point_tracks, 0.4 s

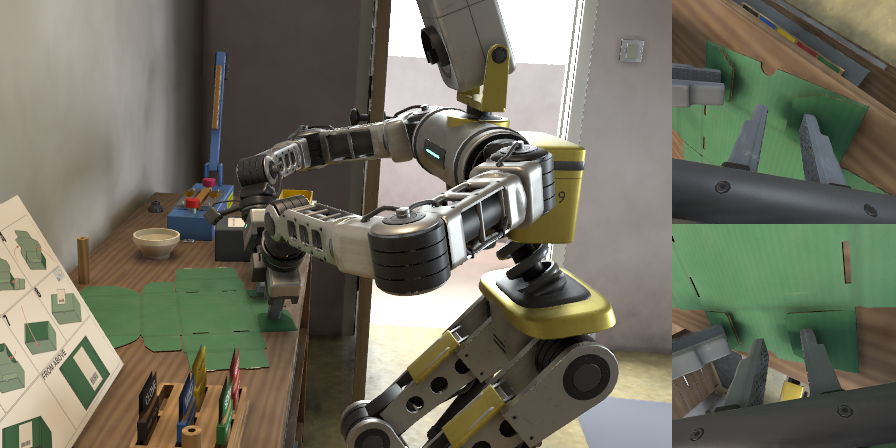R -127 104 1379, 9 95 -30, -22 31 92, 30. L -104 129 1291, -18 66 73, 17 75 -63, 30. Base. Camera 1203, 5 -96 -26
0: (258.4, 217.6, 1.415)
1: (264.5, 279.1, 1.356)
2: (260.5, 286.0, 1.402)
10: (281.1, 256.1, 1.203)
11: (273.4, 314.4, 1.275)
12: (269.7, 289.5, 1.307)
base: (0.000, 0.000, 0.000)

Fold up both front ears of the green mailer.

0: (256.3, 185.3, 1.397)
1: (259.9, 252.9, 1.368)
2: (255.8, 253.2, 1.416)
10: (278.3, 217.9, 1.188)
11: (274.2, 290.9, 1.232)
12: (269.6, 271.8, 1.272)
